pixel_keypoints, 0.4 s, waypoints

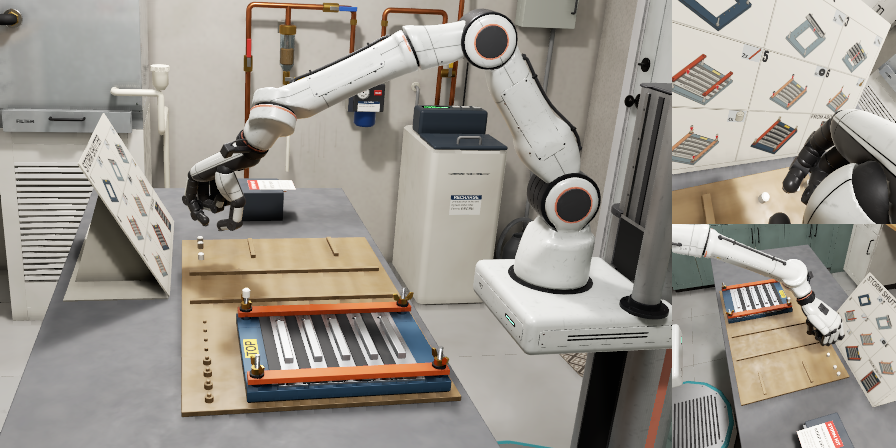R -249 9 1583, -5 94 34, -82 -23 52, 12, tips 24 43 155, 25 90 156, 9 62 105, -14 57 93, -30 56 85. Base. Camera 645, 5 -94 -34

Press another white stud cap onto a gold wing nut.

R370427554375509554366504552t500500500i500500500m500500500r500499499l500500500 B500500500
